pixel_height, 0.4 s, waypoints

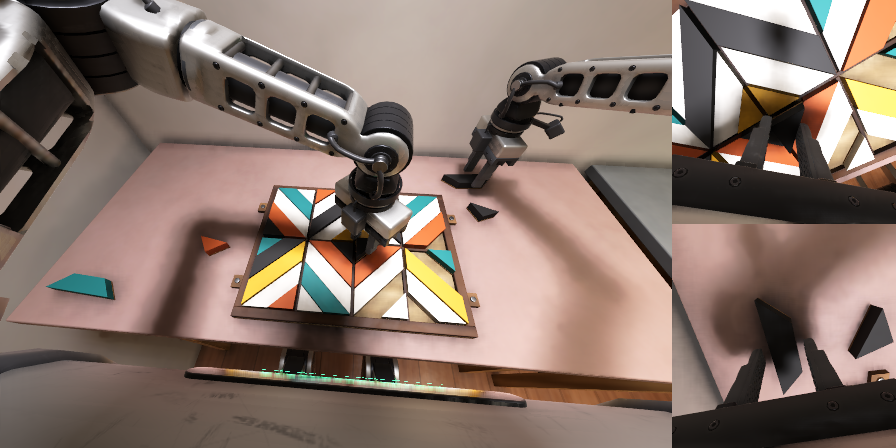R 338 380 414, 0 100 0, 1 0 -100, 45. L 51 356 213, 0 100 0, 65 0 -76, 29. Base. Head 4 55. Camera 414, 0 82 57, 100 0 0

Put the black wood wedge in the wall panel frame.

R472175031500500500460 L363242049500500500490 B500500500 E500500
